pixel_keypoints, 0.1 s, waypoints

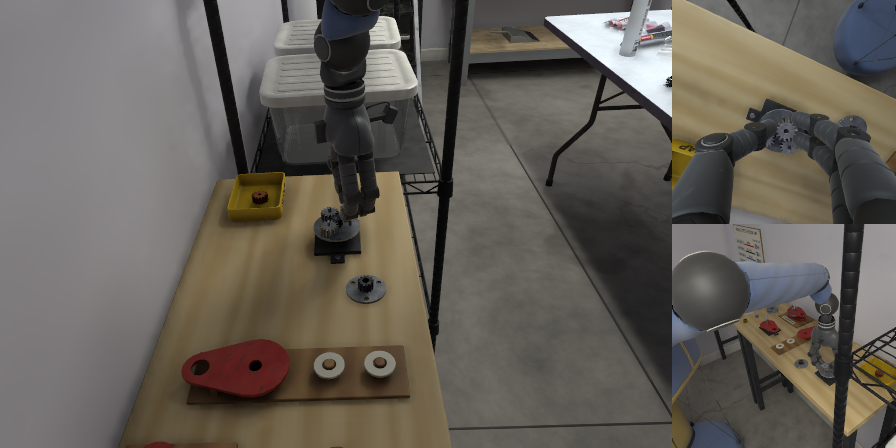R 24 -38 836, 6 80 59, 32 55 -77, 19, tips 0 -21 177, 15 19 178, -15 23 178. Base. Camera 543, -5 -80 -59

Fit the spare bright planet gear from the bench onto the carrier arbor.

R510381510511469503516481517t500512496i500493497m500489496 B500500500
